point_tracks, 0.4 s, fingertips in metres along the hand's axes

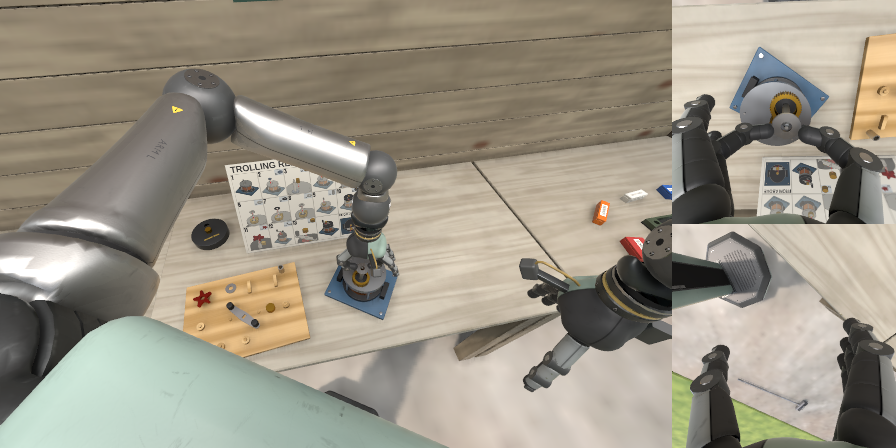R 322 174 407, -1 63 78, 58 -63 52, 126, tips 0 -75 145, 23 74 147, 0 74 147, -23 74 147. L 71 115 688, 1 65 76, -100 7 -5, 25, tips 0 24 129, 23 -82 143, 0 -18 131, -23 -83 143. Base. Head 20 51. Camera 1609, 0 -63 -78
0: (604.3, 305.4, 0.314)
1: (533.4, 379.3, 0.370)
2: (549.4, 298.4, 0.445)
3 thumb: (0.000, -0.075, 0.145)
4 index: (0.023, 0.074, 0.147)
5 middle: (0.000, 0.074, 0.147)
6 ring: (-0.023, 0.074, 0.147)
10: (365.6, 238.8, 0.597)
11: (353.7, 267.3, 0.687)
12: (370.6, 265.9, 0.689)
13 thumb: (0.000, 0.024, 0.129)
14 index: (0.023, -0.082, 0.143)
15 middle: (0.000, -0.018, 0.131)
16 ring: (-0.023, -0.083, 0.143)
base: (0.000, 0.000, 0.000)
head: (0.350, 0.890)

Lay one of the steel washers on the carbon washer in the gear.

0: (604.2, 305.3, 0.314)
1: (533.4, 379.2, 0.370)
2: (549.4, 298.3, 0.445)
10: (365.4, 241.5, 0.606)
11: (356.5, 269.0, 0.696)
12: (367.6, 268.1, 0.697)
13 thumb: (0.000, 0.020, 0.127)
15 middle: (0.000, -0.013, 0.129)
16 ring: (-0.023, -0.083, 0.142)
head: (0.348, 0.890)
